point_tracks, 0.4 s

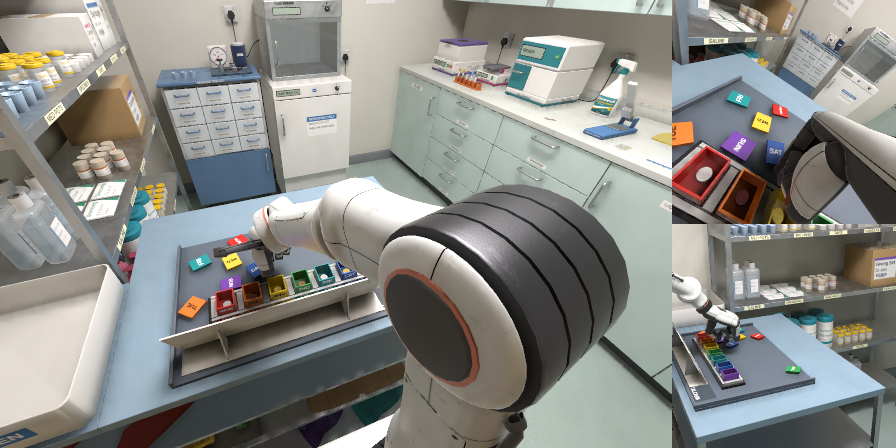R -187 127 784, -8 79 61, -35 -60 72, 0, tips 30 62 114, 25 66 176, 9 62 106, -14 57 94, -32 55 85. Base. Camera 632, 0 -77 -64
0: (261.4, 236.5, 0.711)
1: (265.4, 273.4, 0.777)
2: (264.1, 268.0, 0.791)
3: (0.030, 0.062, 0.114)
4: (0.025, 0.066, 0.176)
5: (0.009, 0.062, 0.106)
6: (-0.014, 0.057, 0.094)
7: (-0.032, 0.055, 0.085)
base: (0.000, 0.000, 0.000)

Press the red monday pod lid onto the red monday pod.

0: (258.4, 221.0, 0.679)
1: (262.8, 260.8, 0.746)
2: (261.4, 255.4, 0.760)
4: (0.024, 0.068, 0.177)
